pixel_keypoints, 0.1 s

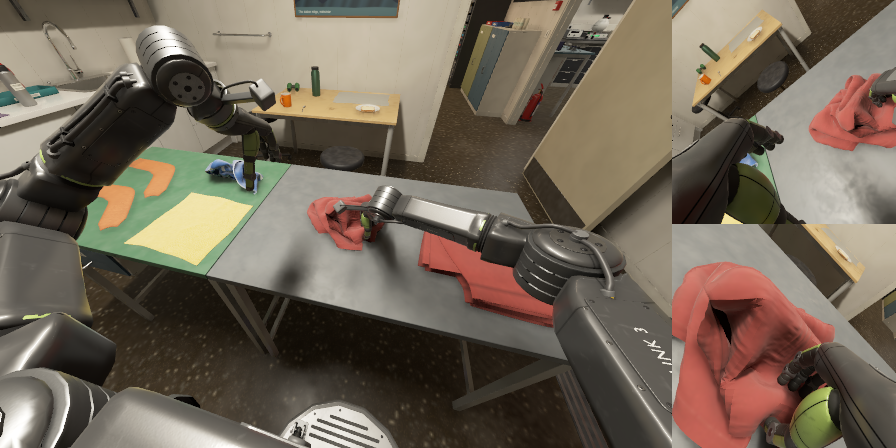R 94 20 709, -1 71 70, 0 -70 71, 39, tips 16 24 123, 21 77 125, 4 79 125, -12 77 122, -28 79 109. L -153 -116 479, 0 72 69, -26 67 -70, 96, tips 15 12 123, 21 -106 124, 4 -106 125, -13 -107 122, -28 -104 102. Base. Head 15 44. Camera 1333, 0 -72 -69

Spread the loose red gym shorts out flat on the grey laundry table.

R533465504528514518527504487t501520495i499485498m500491499r500494500l500495500 L413328500414440500440400500
